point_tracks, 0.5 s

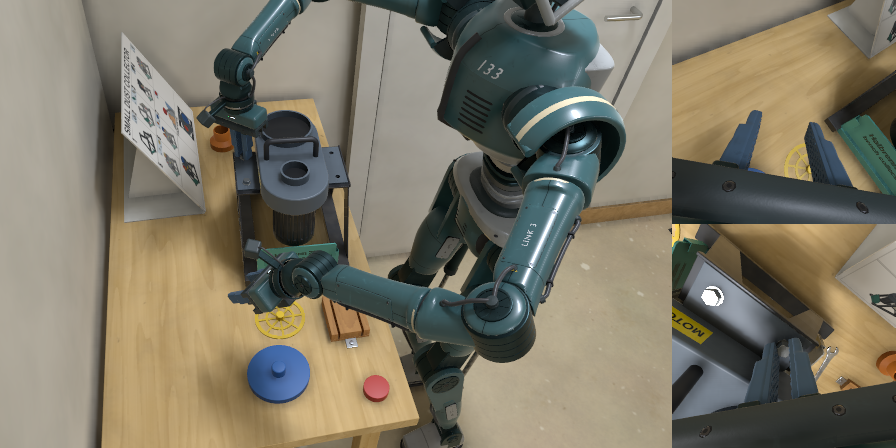R -201 -157 1334, -2 70 72, -88 -35 31, 12. L -167 116 1127, -65 18 74, 53 -59 61, 45. Base. Camera 1084, 6 -69 -72
0: (237.1, 104.7, 1.248)
1: (248.4, 153.1, 1.329)
2: (236.1, 148.5, 1.339)
10: (282.4, 279.5, 1.039)
11: (254.6, 275.3, 1.147)
12: (232.5, 298.2, 1.107)
base: (0.000, 0.000, 0.000)

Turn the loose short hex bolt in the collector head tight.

0: (237.3, 104.5, 1.248)
1: (241.9, 154.7, 1.325)
2: (243.2, 146.3, 1.345)
10: (282.4, 279.2, 1.038)
11: (254.5, 275.0, 1.146)
12: (232.5, 298.0, 1.106)
